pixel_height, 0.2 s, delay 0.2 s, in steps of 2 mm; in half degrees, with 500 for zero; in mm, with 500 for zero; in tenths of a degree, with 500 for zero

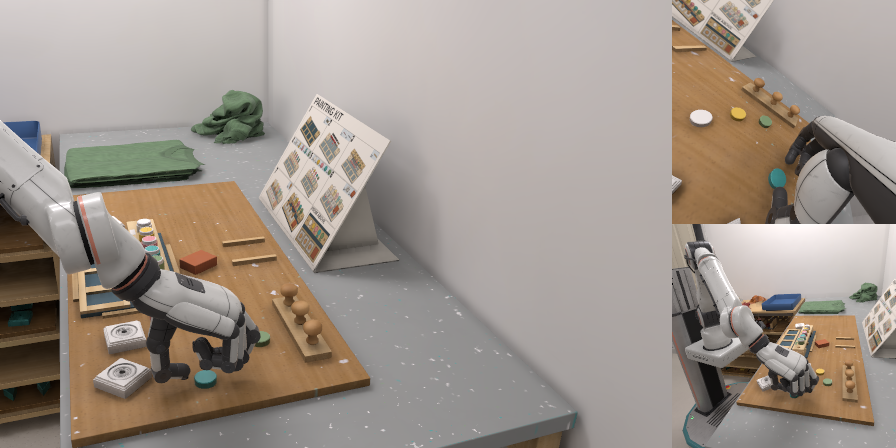R -165 586 785, 2 100 1, 93 -3 36, 25, tips 23 34 155, 23 99 156, 8 62 106, -14 57 94, -30 55 85. Base. Camera 1416, 2 40 92, 100 -4 0

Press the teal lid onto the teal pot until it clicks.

R205376413500500500501t500500500i500500500m500500501r500500500l500500500 B500500500
